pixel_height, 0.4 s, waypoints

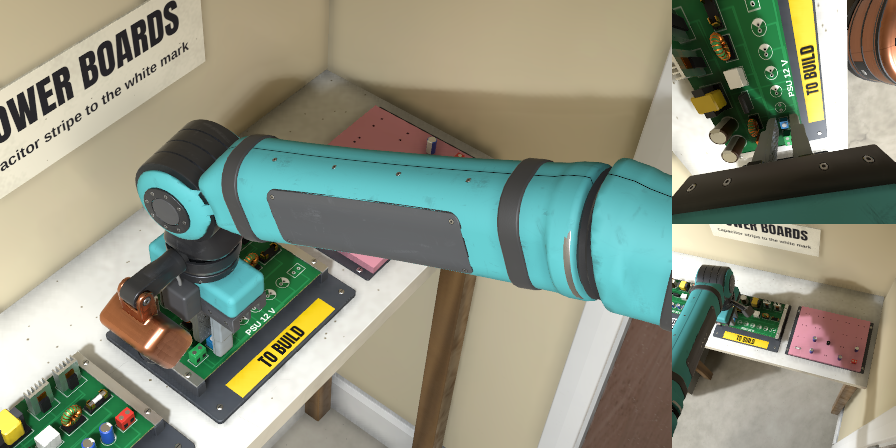R -102 847 631, 0 100 0, 78 0 -63, 17. Camera 873, 2 73 68, 100 -3 0

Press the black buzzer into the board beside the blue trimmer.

R213330033500500500499
